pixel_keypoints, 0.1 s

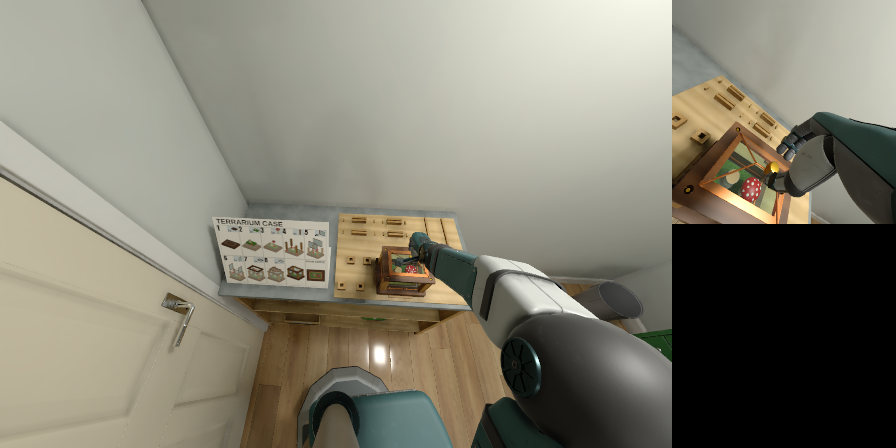R 259 103 757, 4 55 83, 18 -82 54, 31, tips 15 24 124, 21 70 125, 4 70 125. Base. Head 85 56. Camera 1756, 0 -56 -83

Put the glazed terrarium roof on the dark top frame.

R589515445578560441578528463t500485500i500515500m500515500 B500500500
